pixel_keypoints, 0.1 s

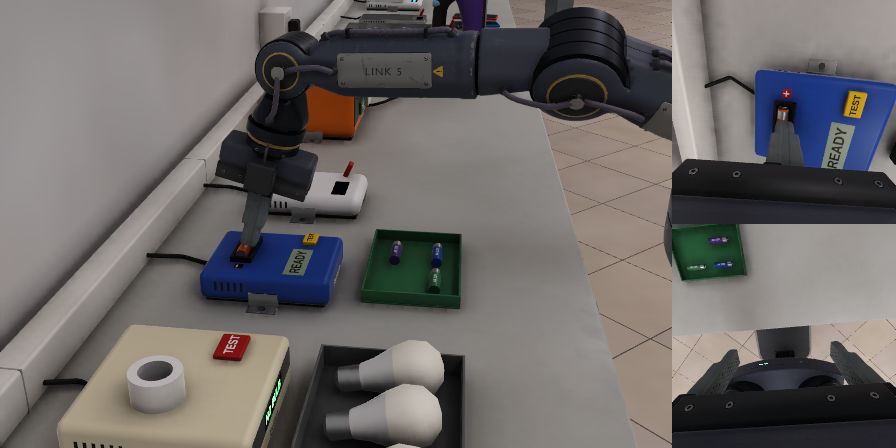R 295 -264 1086, 1 91 41, 15 -41 90, 110. L -107 13 1015, -25 87 43, 96 29 -3, 0. Camera 492, 0 -91 -41

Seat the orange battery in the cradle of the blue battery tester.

R726104500 L434400505423531505408524505
